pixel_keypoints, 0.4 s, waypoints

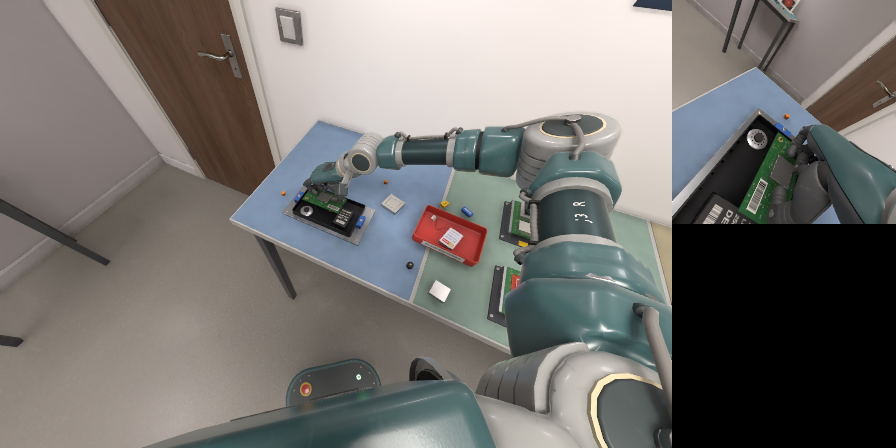R -33 -77 715, -1 53 84, -91 -35 21, 26, tips 16 19 106, 17 75 107, 6 44 74, -10 41 65, -21 39 59. Base. Head -11 57. Camera 584, 0 -55 -84

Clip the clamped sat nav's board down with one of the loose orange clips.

R505397490510448492498441490t501505499i500496499m500499500r500500501l500500500 B500500500
